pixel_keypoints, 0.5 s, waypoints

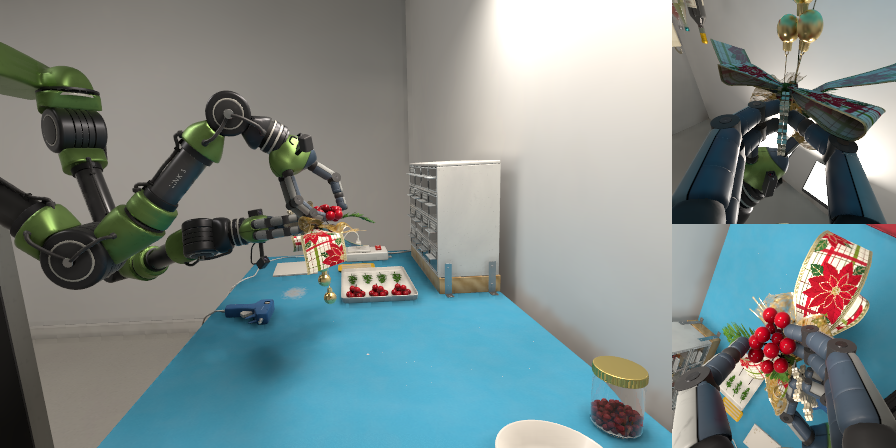R -26 -20 669, 47 88 4, -74 42 -52, 40, tips 0 -47 145, 12 9 146, -12 12 148. L -73 -1 712, 80 -10 -60, 58 -14 80, 3, tips 0 10 145, 12 -10 147, -12 -9 147. Camera 364, -6 -98 -17

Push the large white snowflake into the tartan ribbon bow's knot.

R454395501494475495475489507t500509500i500496499m500490496 L421504501464497497459499504t500478489i500517492m500518491
